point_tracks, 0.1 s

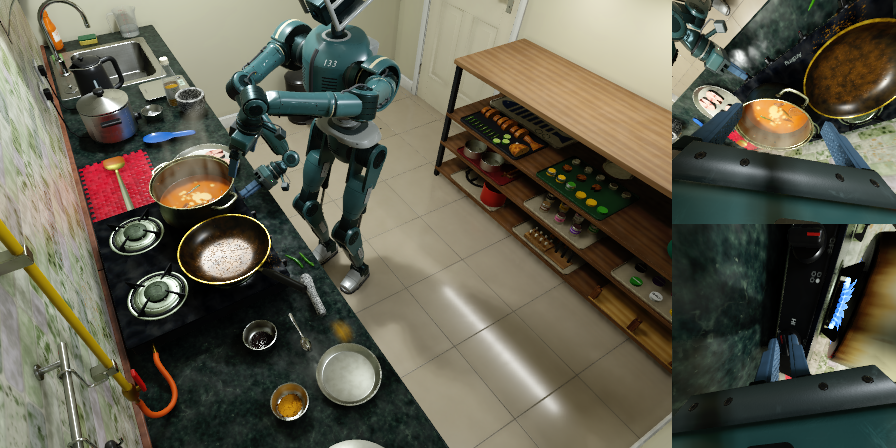R -329 -109 1589, -79 61 -2, -13 -21 -97, 14. L -264 -181 1243, -30 58 76, -31 69 -65, 110. Base. Camera 1992, 0 -69 -72
0: (270.3, 172.7, 1.592)
1: (245.3, 194.1, 1.606)
2: (242.2, 191.5, 1.572)
10: (247.5, 127.2, 1.151)
11: (230.6, 173.2, 1.200)
12: (251.2, 145.5, 1.285)
base: (0.000, 0.000, 0.000)

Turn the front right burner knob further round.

0: (269.7, 172.6, 1.591)
1: (243.6, 192.8, 1.603)
2: (242.4, 192.5, 1.571)
10: (247.4, 126.9, 1.152)
11: (230.4, 173.0, 1.200)
12: (251.0, 145.3, 1.285)
